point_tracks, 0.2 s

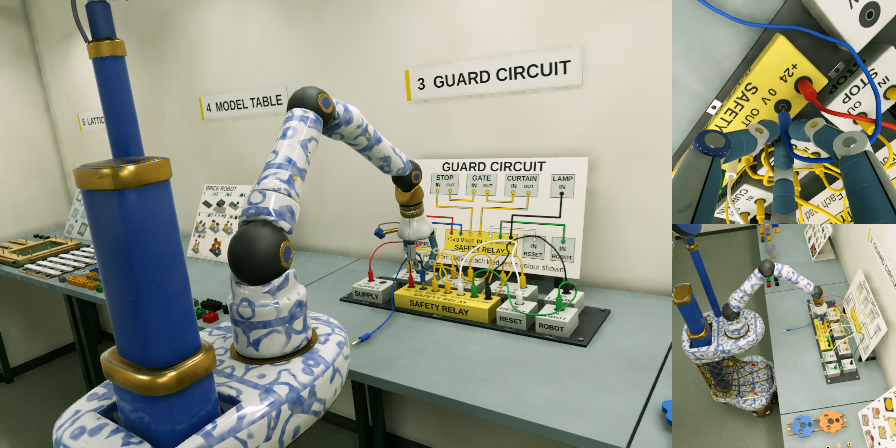R 219 109 1434, 19 91 38, 43 -42 80, 11, tips 0 -13 147, 11 7 147, -12 7 147. Base. Camera 1322, -12 -96 -24
0: (413.2, 223.2, 1.389)
1: (417.8, 268.2, 1.422)
2: (421.5, 262.5, 1.446)
3: (0.000, -0.013, 0.147)
4: (0.011, 0.007, 0.147)
5: (-0.012, 0.007, 0.147)
base: (0.000, 0.000, 0.000)

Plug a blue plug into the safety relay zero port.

0: (412.7, 223.6, 1.393)
1: (418.0, 267.5, 1.430)
2: (420.4, 263.8, 1.446)
3: (0.000, -0.005, 0.142)
4: (0.000, 0.000, 0.140)
5: (0.000, 0.000, 0.140)
